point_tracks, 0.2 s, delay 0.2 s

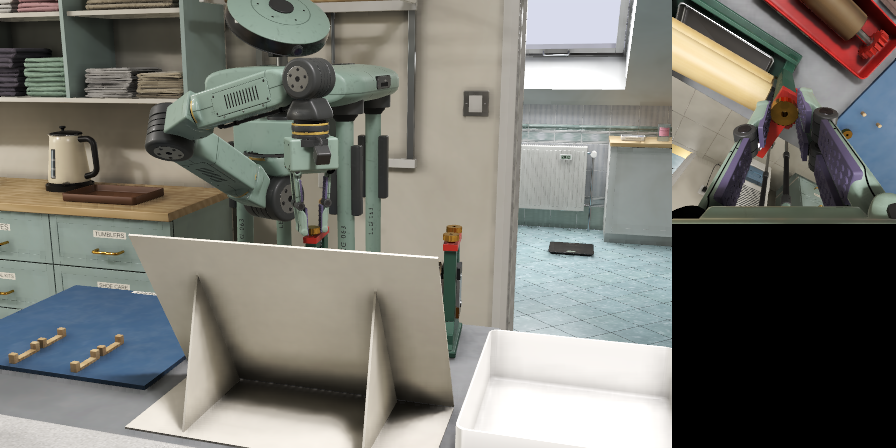R -41 -3 1305, 2 98 22, -96 8 -27, 25. Base. Camera 1358, -1 -98 -22
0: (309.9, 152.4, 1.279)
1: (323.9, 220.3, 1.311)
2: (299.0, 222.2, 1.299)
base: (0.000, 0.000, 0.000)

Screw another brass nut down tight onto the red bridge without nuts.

0: (309.2, 153.0, 1.279)
1: (320.2, 223.2, 1.293)
2: (301.4, 220.4, 1.317)
